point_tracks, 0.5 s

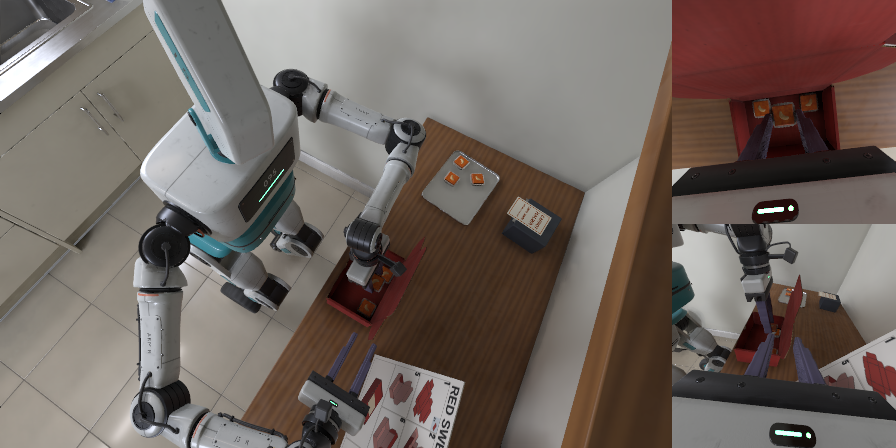R 58 269 766, 45 -54 71, 86 46 -19, 36. L 102 151 930, 17 49 86, -50 79 -35, 44. Base. Camera 1785, 4 -39 -92
0: (337.1, 392.2, 0.681)
1: (350.0, 337.4, 0.771)
2: (372.3, 350.8, 0.760)
10: (368.8, 261.3, 0.828)
11: (367.3, 288.9, 0.919)
12: (378.2, 268.7, 0.942)
base: (0.000, 0.000, 0.000)

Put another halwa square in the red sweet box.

0: (337.3, 391.9, 0.681)
1: (350.2, 337.1, 0.771)
2: (372.5, 350.6, 0.760)
10: (373.5, 267.3, 0.838)
11: (371.7, 293.7, 0.930)
12: (382.1, 274.7, 0.951)
